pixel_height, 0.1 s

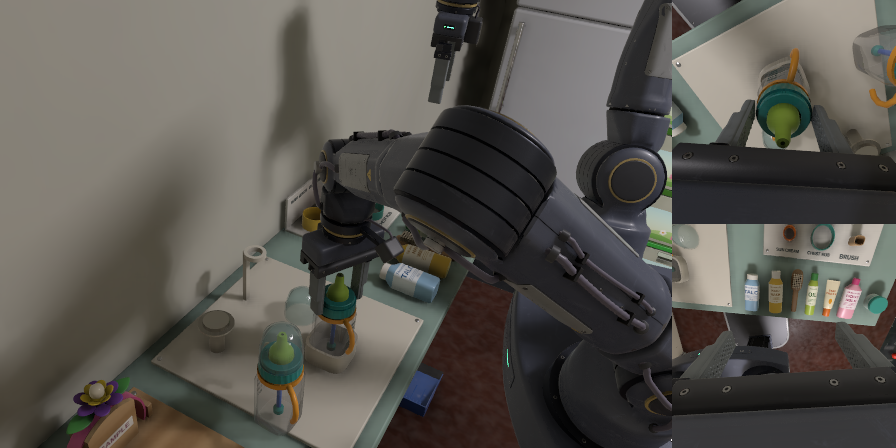R 207 316 918, 0 100 0, 28 0 96, 110. L 52 555 629, 1 100 0, -83 1 -56, 61. Camera 676, 5 56 83, 100 -9 0

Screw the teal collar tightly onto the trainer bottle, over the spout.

R440083361500500500500 L336296122500502500508
